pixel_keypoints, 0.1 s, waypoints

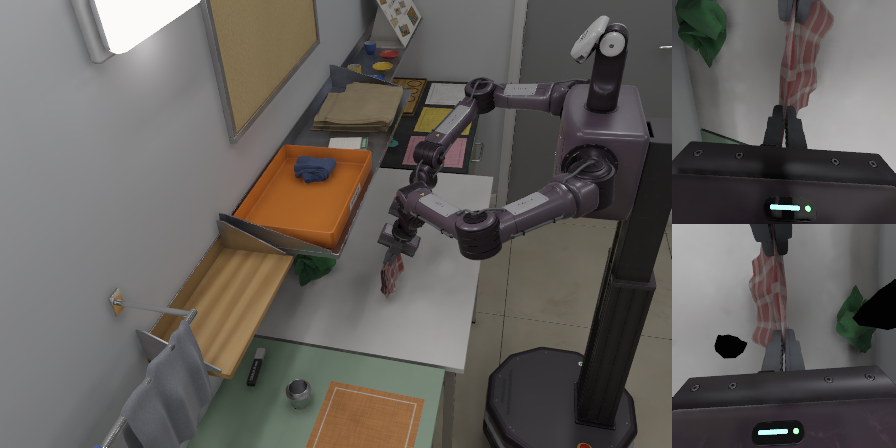R 187 44 1853, -36 85 39, -92 -40 3, 3. L 157 109 1774, -26 66 71, 92 39 -3, 4. Base. Camera 1324, -8 -80 -59

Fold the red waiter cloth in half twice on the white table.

R575472501561522501557519501 L565515501554555501549553501 B501500500
